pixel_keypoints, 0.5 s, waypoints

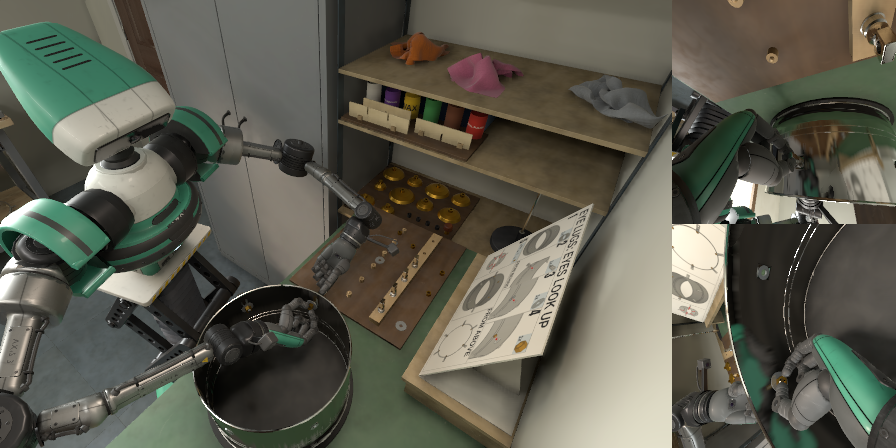R -59 192 853, 46 -60 66, 52 78 34, 3, tips 17 33 108, 19 56 107, 7 45 62, -10 43 56, -22 41 51. L -34 161 885, -46 60 -65, 37 -53 -76, 0, tips 17 -38 124, 19 -52 125, 6 -45 63, -10 -43 56, -22 -42 51. Base. Camera 833, 0 -73 -68

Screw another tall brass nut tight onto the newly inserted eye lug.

R445683499472617501476625499t500507497i501495497m500500500r500500500l500500500 L507549500486597500483601500t504486495i500514494m500500500r500500500l501500501 B500500500
